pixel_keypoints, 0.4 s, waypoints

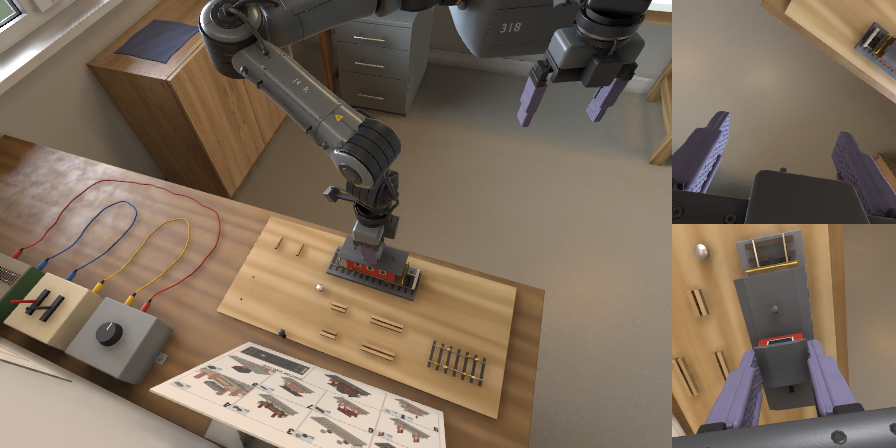R 78 50 783, 9 56 83, 36 -79 49, 41. L 342 -170 572, 9 55 83, -100 5 7, 94. Base. Camera 1611, -9 -55 -83

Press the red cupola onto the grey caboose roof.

R536490514533553516541524509 B500500500
